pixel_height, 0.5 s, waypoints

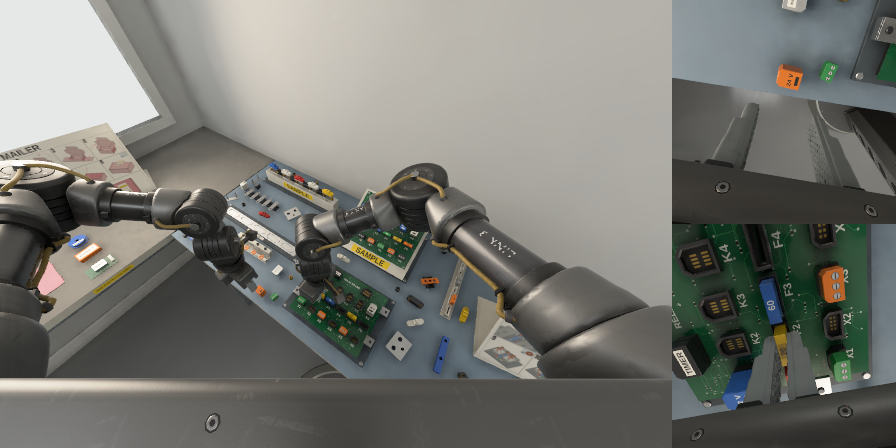R -49 684 260, 0 100 0, -56 0 -83, 8. L -260 621 269, 0 100 0, 79 0 -61, 45. Base. Head 0 52. Camera 739, 0 79 62, 100 0 0

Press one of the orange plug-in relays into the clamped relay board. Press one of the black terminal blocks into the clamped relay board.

R319292058500500500510 L246282117 B500500500
